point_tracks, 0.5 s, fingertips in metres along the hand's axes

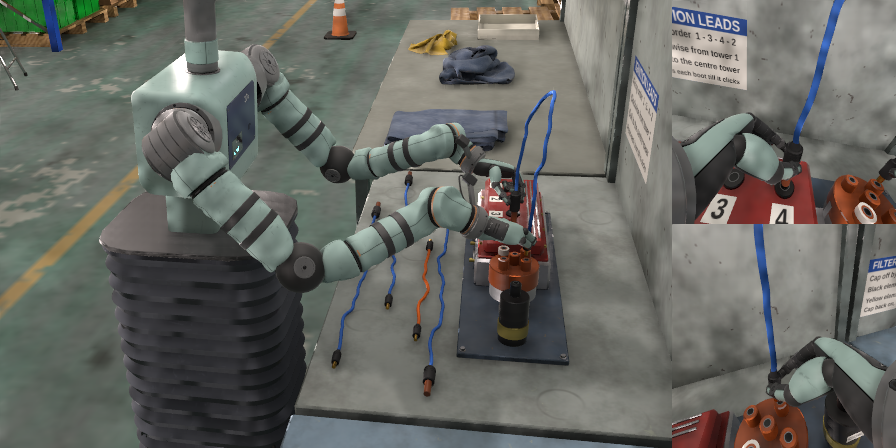R 372 32 1568, 59 26 76, 70 29 -65, 4, tips 15 27 104, 13 51 105, 5 38 54. L 382 -53 1714, 23 87 -44, -97 15 -21, 8, tips 13 -25 105, 13 -53 105, 5 -37 53. Base. Camera 1729, -4 -89 -45
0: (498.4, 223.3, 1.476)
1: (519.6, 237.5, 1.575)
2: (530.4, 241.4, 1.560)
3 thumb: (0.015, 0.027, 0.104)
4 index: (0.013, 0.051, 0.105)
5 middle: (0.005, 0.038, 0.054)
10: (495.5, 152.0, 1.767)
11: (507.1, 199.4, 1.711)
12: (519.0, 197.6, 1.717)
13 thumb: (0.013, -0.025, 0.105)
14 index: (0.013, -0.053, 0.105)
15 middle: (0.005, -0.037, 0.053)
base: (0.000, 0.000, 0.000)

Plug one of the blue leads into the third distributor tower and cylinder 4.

0: (499.1, 227.7, 1.475)
1: (521.3, 242.1, 1.573)
2: (530.1, 245.2, 1.560)
3 thumb: (0.013, 0.033, 0.103)
4 index: (0.014, 0.045, 0.103)
10: (496.0, 154.5, 1.769)
11: (509.3, 201.7, 1.714)
12: (517.9, 200.4, 1.718)
13 thumb: (0.014, -0.039, 0.100)
14 index: (0.015, -0.039, 0.100)
15 middle: (0.005, -0.037, 0.054)
